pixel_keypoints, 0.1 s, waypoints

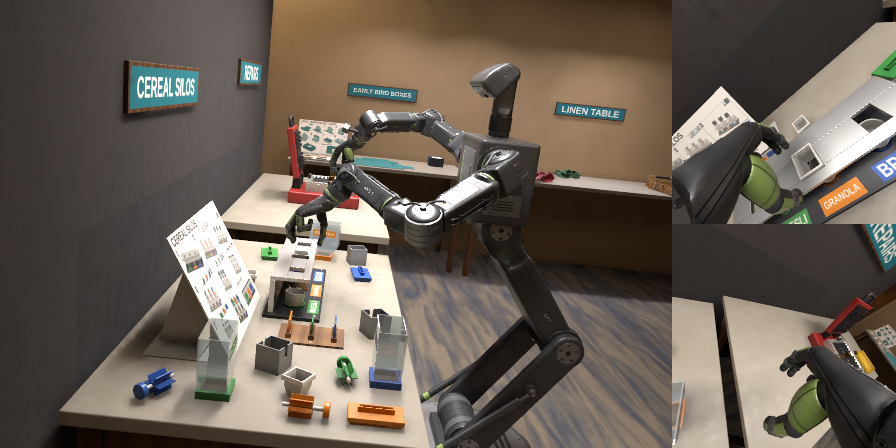R 23 -192 2254, -9 97 22, -69 -22 69, 68, tips 15 5 125, 24 88 126, 6 88 125, -10 40 66, -22 39 60. L -83 45 1736, -13 97 20, 99 13 -3, 60, tips 15 -9 124, 24 -84 126, 7 -84 126, -10 -40 62, -22 -41 55. Base. Camera 605, 10 -97 -22

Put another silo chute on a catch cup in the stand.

R508373499515424498496418501t500500500i500501500r500500500l500500500 L490466459500534457469526464t500500500i500500500m500500500r500500503l501502503 B500500500
